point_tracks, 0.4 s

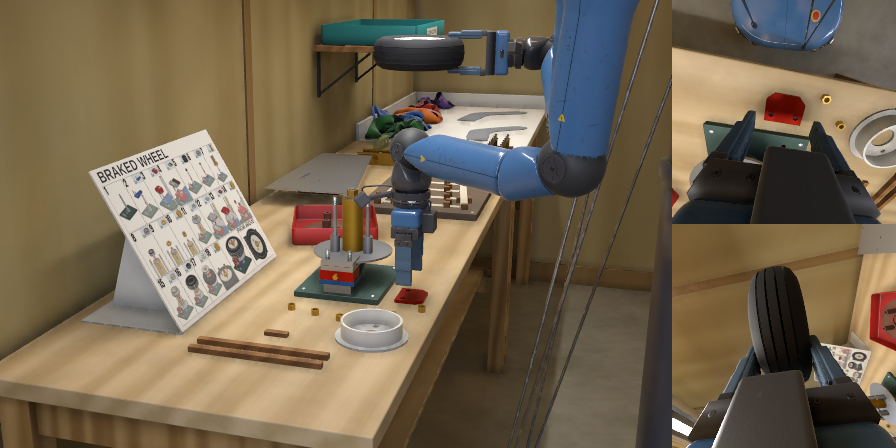R 264 -386 1904, -99 -4 16, 1 96 28, 68. L 133 85 1530, 0 96 27, -30 26 -92, 78. Camera 556, -1 -96 -28
0: (506.5, 51.9, 1.885)
1: (452.8, 31.7, 1.892)
2: (451.7, 71.3, 1.916)
10: (409.5, 205.9, 1.498)
11: (402.0, 278.6, 1.486)
12: (414.0, 261.8, 1.575)

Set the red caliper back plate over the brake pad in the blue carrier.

0: (506.6, 52.2, 1.884)
1: (453.4, 32.8, 1.891)
2: (451.5, 67.9, 1.913)
10: (409.2, 213.7, 1.500)
11: (401.9, 286.4, 1.488)
12: (413.7, 269.1, 1.578)
